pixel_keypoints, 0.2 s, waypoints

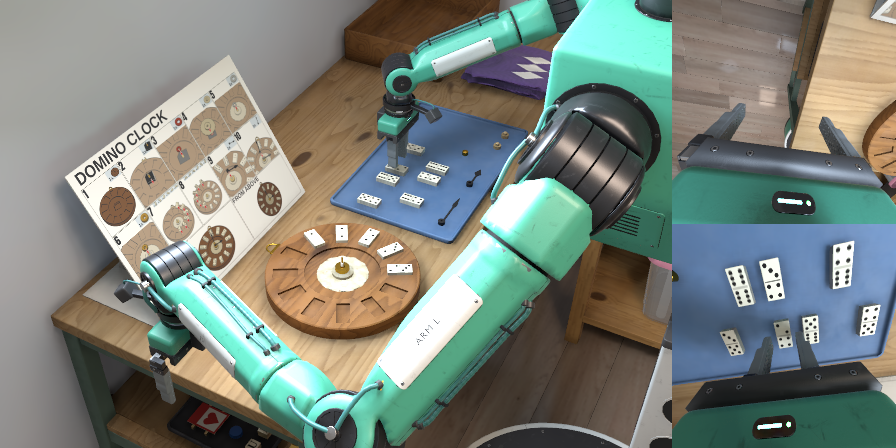R 137 -150 1913, 2 77 64, -49 56 -66, 34. L -227 228 1351, 2 77 64, 49 -56 66, 110. Base. Camera 1155, -2 -77 -64

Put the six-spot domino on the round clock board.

R561334503 L346634500 B500500500
